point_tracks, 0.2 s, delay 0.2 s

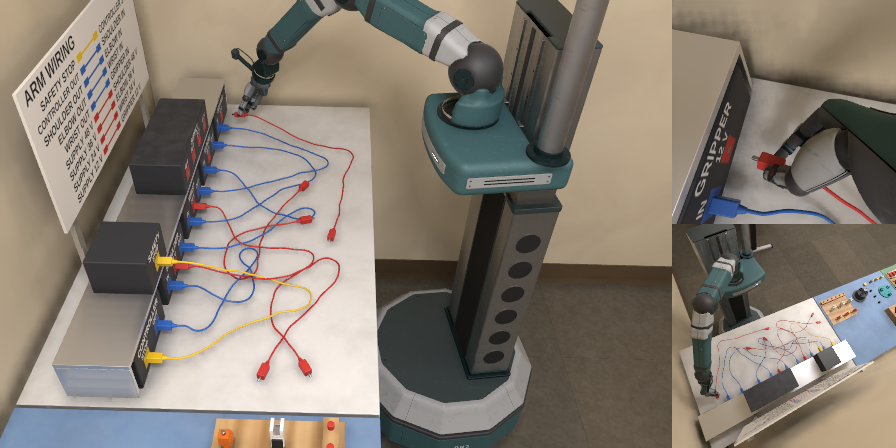R -279 -333 1825, -54 80 25, 21 -16 96, 2, tips 17 35 124, 16 59 125, 7 45 63. Base. Camera 1814, 1 -75 -66
0: (262.2, 76.8, 1.795)
1: (240.4, 111.4, 1.814)
2: (243.0, 111.6, 1.836)
3: (0.017, 0.035, 0.124)
4: (0.016, 0.059, 0.125)
5: (0.007, 0.045, 0.063)
base: (0.000, 0.000, 0.000)

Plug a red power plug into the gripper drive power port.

0: (262.0, 76.2, 1.803)
1: (240.2, 110.5, 1.823)
2: (242.7, 110.7, 1.843)
3: (0.018, 0.056, 0.115)
4: (0.020, 0.039, 0.116)
5: (0.006, 0.045, 0.062)
